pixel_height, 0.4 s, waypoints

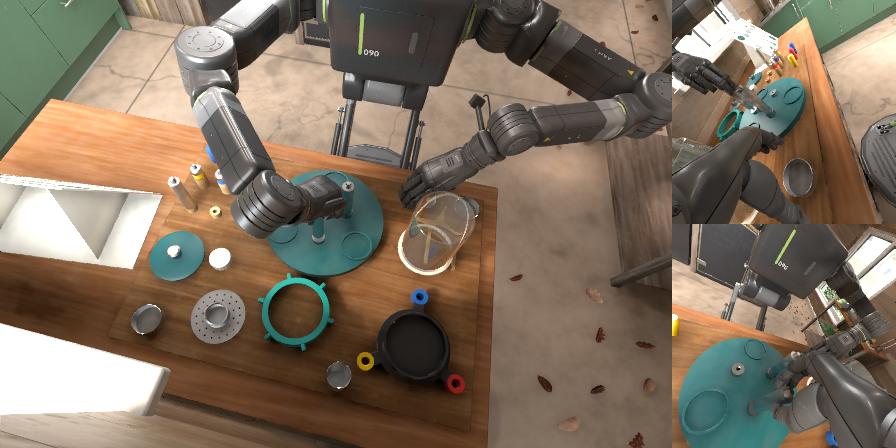R -30 613 329, 0 100 1, 67 -1 75, 16, tips 15 31 124, 24 62 125, 6 63 125, -10 42 56, -22 42 51. L 218 692 436, 0 100 0, 98 0 19, 96, tips 15 12 123, 21 -106 124, 4 -106 125, -13 -107 122, -28 -104 102. Base. Camera 755, 1 89 45, 100 -1 0

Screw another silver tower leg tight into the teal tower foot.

R316216133500500500485t501514496i499493498m500493497r500500500l500500500 L427189063 B500500500
